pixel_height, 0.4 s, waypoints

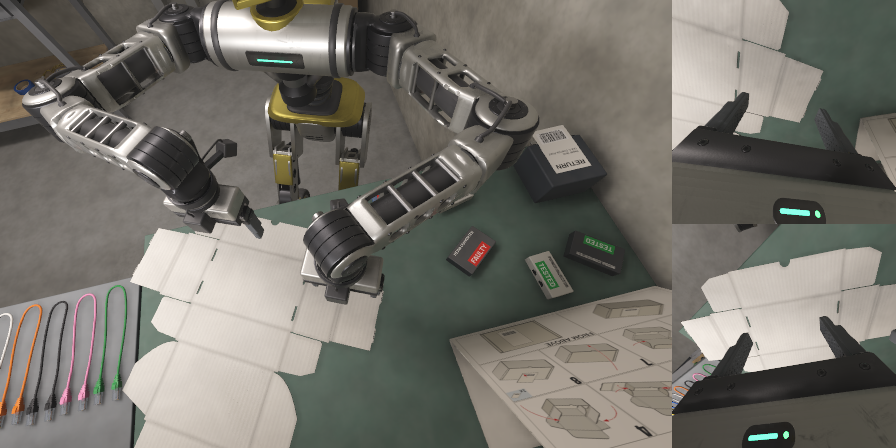R -235 497 220, 1 100 -2, 98 -1 -20, 94. L -27 522 113, -2 100 -1, 98 1 -20, 93. Base. Camera 641, -7 91 40, 100 8 0

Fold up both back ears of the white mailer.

R191266109498504497488 L320318095498503503489 B500500500
